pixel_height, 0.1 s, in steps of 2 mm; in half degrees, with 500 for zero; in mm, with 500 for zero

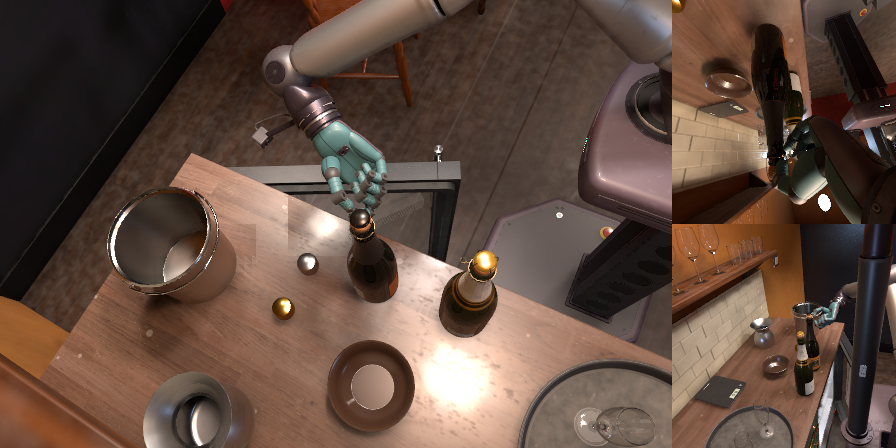R -62 649 281, 20 -15 -97, 57 82 -1, 6, tips 18 32 107, 18 63 108, 6 44 74, -10 40 66, -22 39 59. Camera 1855, -13 92 38, 99 14 0

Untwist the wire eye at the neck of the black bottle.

R358213603513500461501t500500500i500500500m500500500r500500500l500500499
